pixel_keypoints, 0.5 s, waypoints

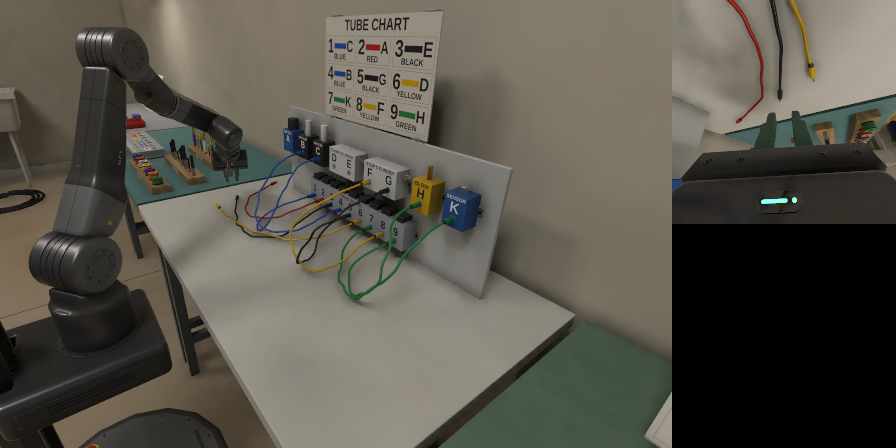R -365 -163 1299, -17 48 86, -96 12 -26, 22. Base. Camera 1422, 1 -89 -45

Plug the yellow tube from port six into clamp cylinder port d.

R385426529388455524377459517 B500500500
